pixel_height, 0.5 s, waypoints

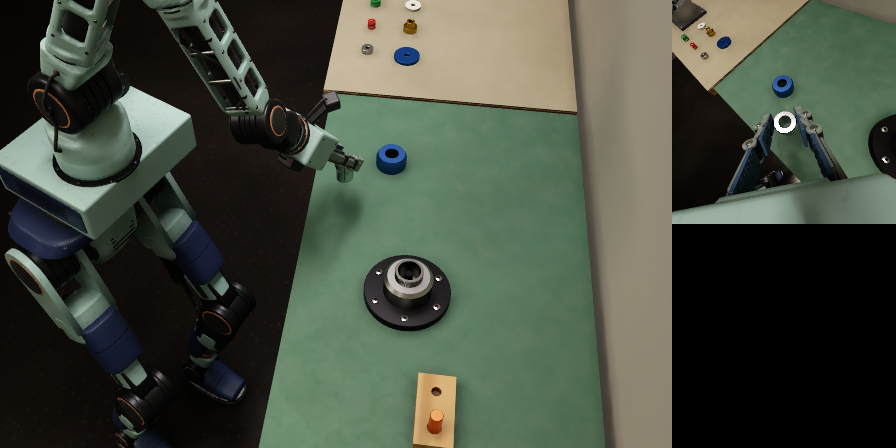R 11 1019 994, 45 75 48, 73 -1 -68, 37. Camera 1138, 0 77 63, 100 0 0

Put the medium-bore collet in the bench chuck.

R368179152501540499488
